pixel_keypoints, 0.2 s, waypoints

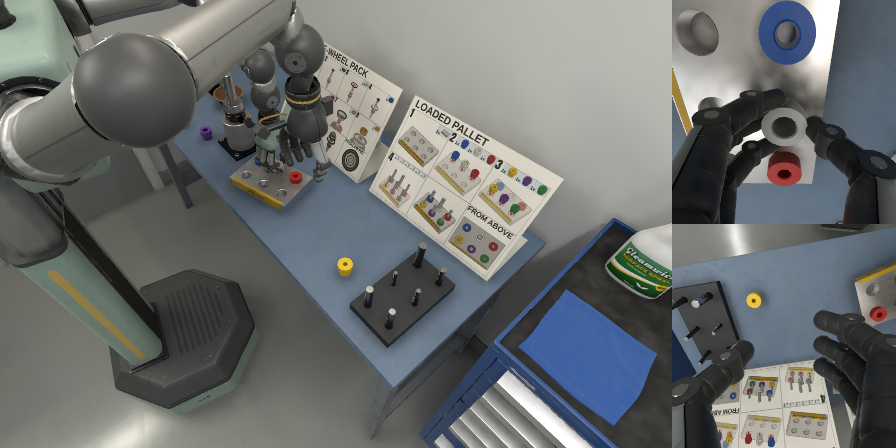R -55 -118 781, 0 63 78, -58 -63 51, 50, tips 0 -35 145, 23 33 146, 0 33 147, -23 33 146. L -178 -179 1173, 0 62 78, 61 -62 49, 32, tips 0 26 144, 23 -8 147, 0 -24 146, -23 -9 147. Base. Camera 1667, 0 -62 -78

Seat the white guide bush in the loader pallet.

R468334500480424502463397498t500500500i500500500m500500500r500500500 L435364504445406501436417507t500487496i500507497m500507498r500508497 B500500500
